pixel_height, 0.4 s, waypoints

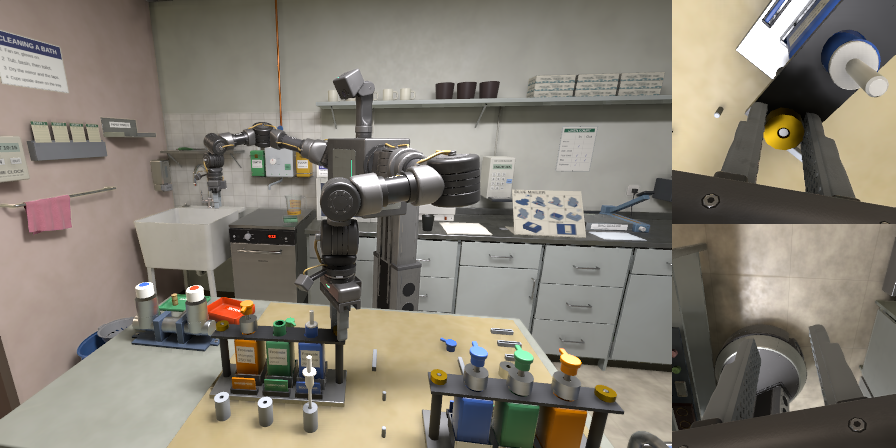R -559 299 1530, 0 100 -1, -12 1 99, 38. L 5 397 628, 0 100 0, -38 0 92, 26. Base. Camera 553, 0 25 97, 100 0 0

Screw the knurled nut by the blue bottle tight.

R217204253500499500500 L338329156499601500474 B500500500
